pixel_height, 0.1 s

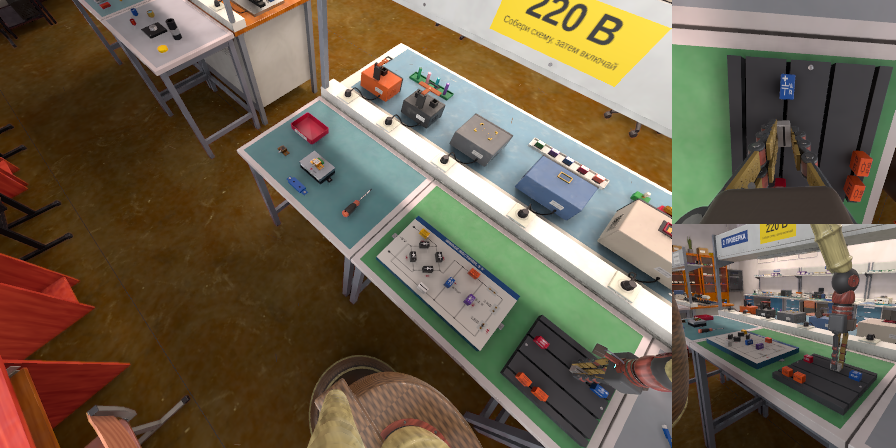R 761 998 -11, -1 100 0, -64 0 -77, 19. Base. Camera 1055, -1 89 45, 100 1 0

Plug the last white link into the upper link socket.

R588371089500500500481 B500500500
